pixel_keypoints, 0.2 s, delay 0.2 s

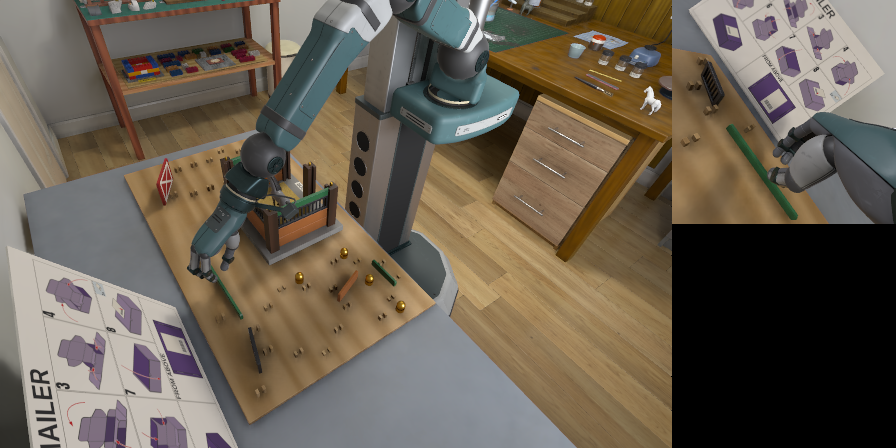R -224 86 736, -17 69 70, -66 45 -61, 15, tips 15 31 124, 24 61 126, 6 62 126. Base. Camera 653, 6 -71 -70

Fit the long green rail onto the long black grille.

R379504506388562502375574507t500501500i500501500m500500500
